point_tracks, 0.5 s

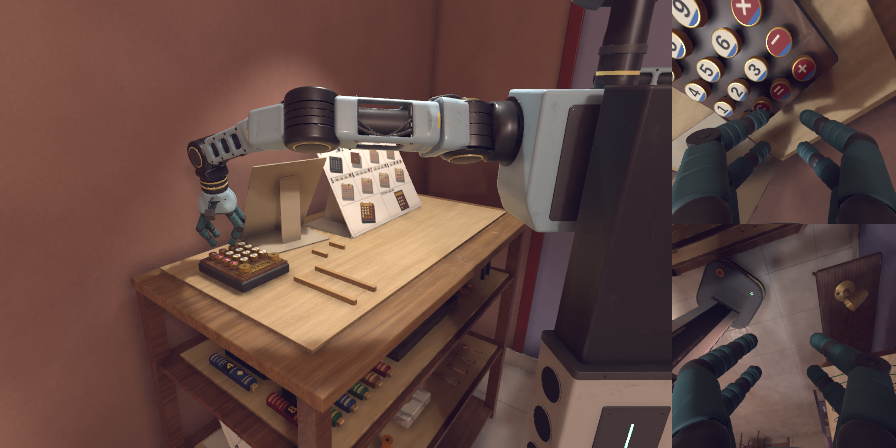R 704 -148 1037, 9 97 21, 81 -19 55, 49, tips 19 -32 131, 19 32 131, -19 32 131, -19 -32 131. L -274 31 964, -1 83 55, -100 2 -6, 28, tips 18 22 131, 19 -22 130, -19 -22 131, -19 22 131. Base. Camera 418, 0 -95 -33
0: (605.5, 119.8, 1.012)
1: (597.2, 168.3, 1.018)
2: (608.8, 165.3, 1.056)
3: (0.019, -0.032, 0.131)
4: (0.019, 0.032, 0.131)
5: (-0.019, 0.032, 0.131)
6: (-0.019, -0.032, 0.131)
10: (215.3, 192.7, 0.898)
11: (213.0, 236.0, 0.963)
12: (232.8, 235.5, 0.966)
13: (0.018, 0.022, 0.131)
14: (0.019, -0.022, 0.130)
15: (-0.019, -0.022, 0.131)
16: (-0.019, 0.022, 0.131)
base: (0.000, 0.000, 0.000)

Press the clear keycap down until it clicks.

0: (604.0, 119.8, 1.013)
1: (595.7, 168.2, 1.020)
2: (607.3, 165.2, 1.057)
10: (213.9, 185.3, 0.893)
11: (211.2, 229.4, 0.958)
12: (231.8, 229.0, 0.961)
14: (0.019, -0.024, 0.133)
16: (-0.019, 0.022, 0.130)
